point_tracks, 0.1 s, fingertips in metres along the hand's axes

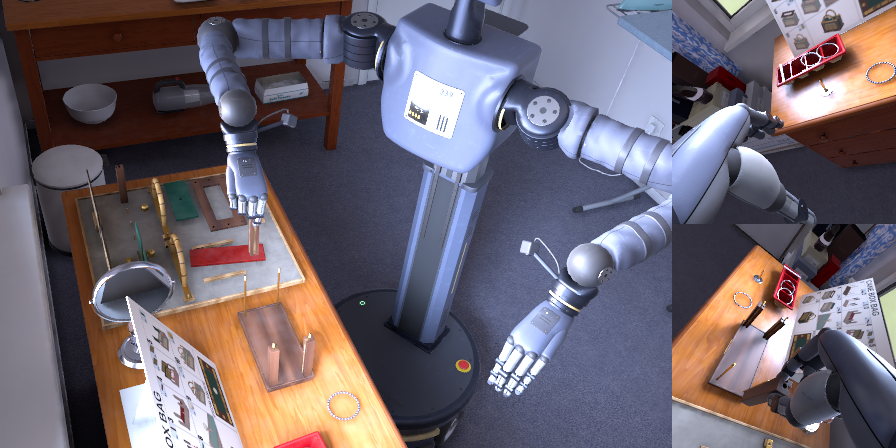R -166 -14 1418, -10 74 67, 29 66 -69, 6, tips 15 31 124, 16 60 125, 6 45 63, -10 42 57, -22 41 51. L 318 247 1239, -9 74 66, 73 -40 55, 96, tips 15 12 123, 21 -106 124, 4 -106 125, -13 -107 122, -28 -104 102. Base. Camera 1202, 9 -74 -67
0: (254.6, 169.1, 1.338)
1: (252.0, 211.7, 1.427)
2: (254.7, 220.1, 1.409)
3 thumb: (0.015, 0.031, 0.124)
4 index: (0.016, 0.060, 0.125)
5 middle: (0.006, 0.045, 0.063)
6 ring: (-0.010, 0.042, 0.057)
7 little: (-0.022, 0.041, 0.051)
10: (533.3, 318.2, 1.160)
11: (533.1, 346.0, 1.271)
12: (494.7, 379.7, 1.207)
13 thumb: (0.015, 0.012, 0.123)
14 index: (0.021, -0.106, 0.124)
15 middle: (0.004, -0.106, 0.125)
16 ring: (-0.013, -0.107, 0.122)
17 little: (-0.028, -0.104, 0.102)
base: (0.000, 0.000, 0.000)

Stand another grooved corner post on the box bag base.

0: (270.9, 178.1, 1.321)
1: (267.1, 221.7, 1.407)
2: (270.2, 228.2, 1.394)
3 thumb: (0.015, 0.040, 0.122)
4 index: (0.017, 0.052, 0.123)
6 ring: (-0.010, 0.041, 0.057)
7 little: (-0.021, 0.041, 0.052)
10: (533.2, 318.1, 1.160)
11: (533.0, 345.9, 1.272)
12: (494.6, 379.5, 1.207)
